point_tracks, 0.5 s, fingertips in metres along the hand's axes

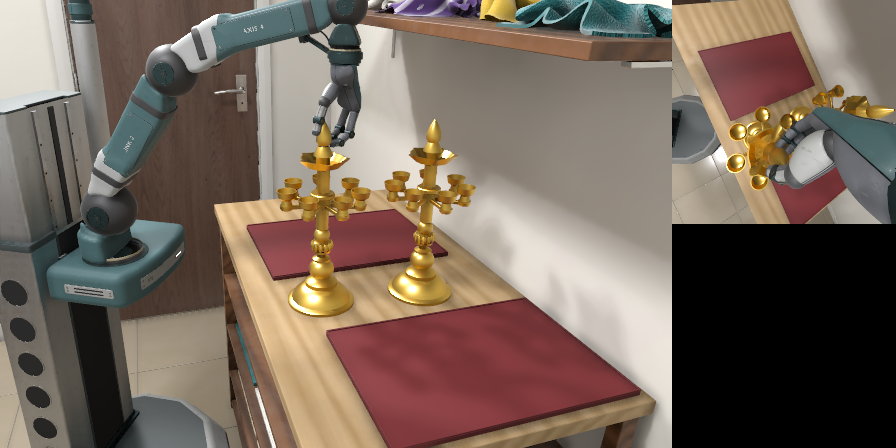R -22 -173 1067, -46 88 -7, 57 36 74, 26, tips 15 26 124, 21 67 125, 4 68 125. Base. Camera 619, 3 -92 -39
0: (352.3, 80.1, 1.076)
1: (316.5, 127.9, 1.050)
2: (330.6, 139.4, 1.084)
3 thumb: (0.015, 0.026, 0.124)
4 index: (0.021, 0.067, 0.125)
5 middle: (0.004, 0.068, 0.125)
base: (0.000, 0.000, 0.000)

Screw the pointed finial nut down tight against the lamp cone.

0: (361.7, 87.1, 1.001)
1: (318.6, 128.7, 1.065)
2: (330.2, 139.9, 1.063)
3 thumb: (0.016, 0.037, 0.121)
4 index: (0.020, 0.062, 0.124)
5 middle: (0.004, 0.063, 0.124)
